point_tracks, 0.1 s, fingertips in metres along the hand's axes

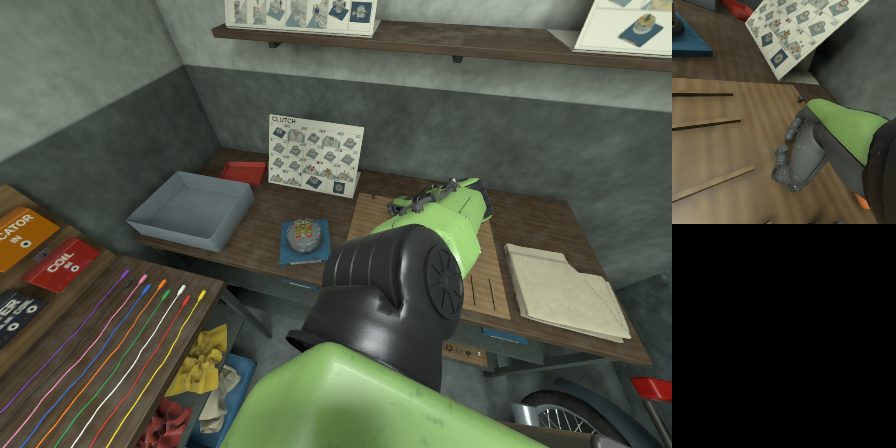R 245 -20 930, -11 66 74, -52 -67 53, 12, tips 18 28 107, 18 66 107, 6 44 74, -10 40 66. Base. Head -66 52. Camera 742, 0 -61 -79
0: (403.9, 196.4, 0.841)
1: (396.6, 220.7, 0.922)
2: (391.6, 215.6, 0.938)
3 thumb: (0.018, 0.028, 0.107)
4 index: (0.018, 0.066, 0.107)
5 middle: (0.006, 0.044, 0.074)
6 ring: (-0.010, 0.040, 0.066)
base: (0.000, 0.000, 0.000)
head: (-1.153, 0.909)

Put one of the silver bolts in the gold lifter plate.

0: (404.1, 196.4, 0.841)
1: (396.5, 220.4, 0.922)
2: (392.0, 215.8, 0.938)
3 thumb: (0.018, 0.032, 0.107)
4 index: (0.018, 0.062, 0.108)
